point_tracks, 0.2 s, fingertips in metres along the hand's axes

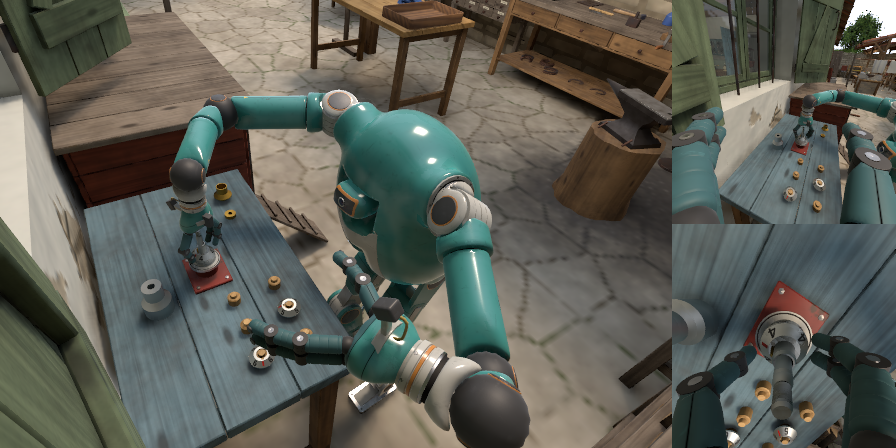R -344 63 1024, -10 72 69, 42 -60 69, 60, tips 0 -39 145, 12 38 147, -12 38 147. L -37 87 492, -78 -41 47, 62 -52 59, 126, tips 0 75 145, 12 -74 147, -12 -74 147. Base. Camera 852, 6 -73 -68
0: (194.3, 213.0, 0.941)
1: (190.6, 257.8, 0.996)
2: (210.9, 237.8, 1.051)
3 thumb: (0.000, -0.039, 0.145)
4 index: (0.012, 0.038, 0.147)
5 middle: (-0.012, 0.038, 0.147)
10: (386.8, 347.5, 0.436)
11: (340.9, 259.6, 0.535)
12: (261.4, 334.1, 0.449)
13 thumb: (0.000, 0.075, 0.145)
14 index: (0.012, -0.074, 0.147)
15 middle: (-0.012, -0.074, 0.147)
base: (0.000, 0.000, 0.000)

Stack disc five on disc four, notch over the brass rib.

0: (197.4, 209.6, 0.926)
1: (193.5, 255.3, 0.980)
2: (214.0, 235.1, 1.036)
5 middle: (-0.012, 0.039, 0.147)
10: (386.8, 347.7, 0.435)
11: (340.9, 259.7, 0.534)
12: (261.3, 334.2, 0.449)
